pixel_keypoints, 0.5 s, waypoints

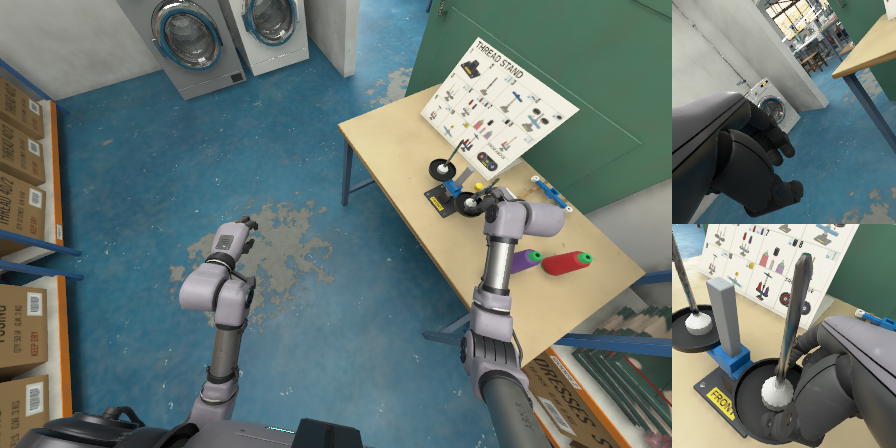R 433 -64 710, -36 13 92, 68 -64 36, 24, tips 15 19 124, 23 73 125, 5 43 74, -11 40 66, -27 38 60. L -247 31 661, 1 -4 100, -10 99 4, 25, tips 15 -27 124, 22 -67 125, 5 -67 125, -11 -40 66, -27 -38 59. Base. Head 9 67. Camera 738, 0 -40 -92

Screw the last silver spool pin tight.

R674429537638473503633459504t500502500i500500500m500500500r500500500l500500500 L397521500415524499416505500t500500500i500500500m500500500r500499499l500500500 B500500500
